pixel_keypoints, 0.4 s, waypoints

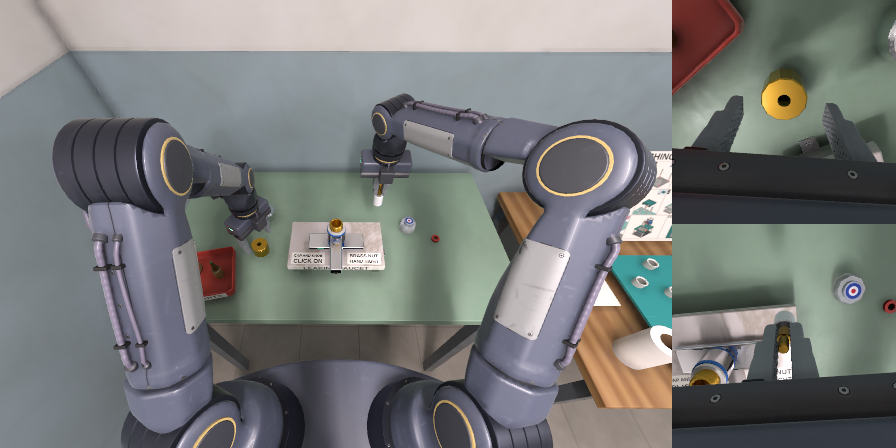R 113 -88 714, 1 51 86, 100 1 -1, 10. L -219 41 766, 0 62 79, 51 -68 53, 72. Base. Head 0 52. Camera 692, 0 -61 -79

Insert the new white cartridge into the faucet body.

R514409411508462424516462424 L410478500 B500500500 E500500
